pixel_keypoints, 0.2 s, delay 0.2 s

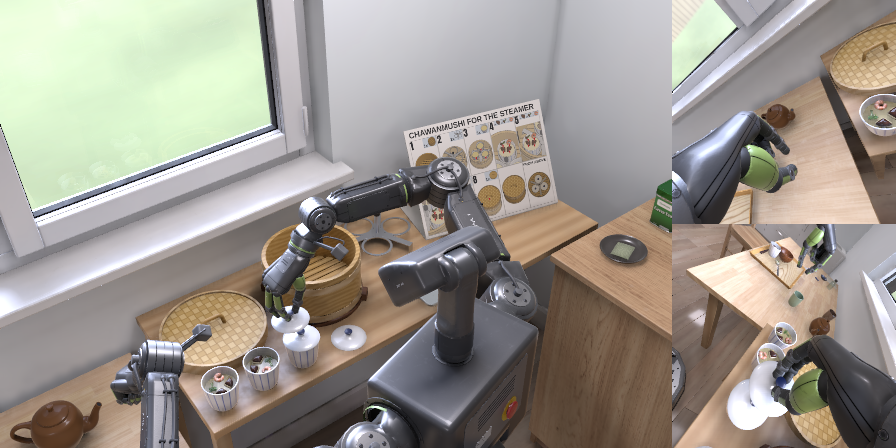R -100 188 1592, 7 80 59, -80 40 -45, 9, tips 15 34 124, 25 57 126, 6 59 126, -10 43 56, -22 42 51. L -342 333 1376, 5 80 60, 76 36 -55, 7, tips 15 -31 124, 15 -62 126, 7 -44 74, -10 -40 66, -21 -39 59. Base. Camera 1263, -5 -80 -60

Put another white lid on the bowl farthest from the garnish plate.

R401604478412665477404670481t501512496i498496499m500493497r500500500l500500500 L303699500320769501313761499t500500500i499500499m500500500r500500499l499500500 B500500500
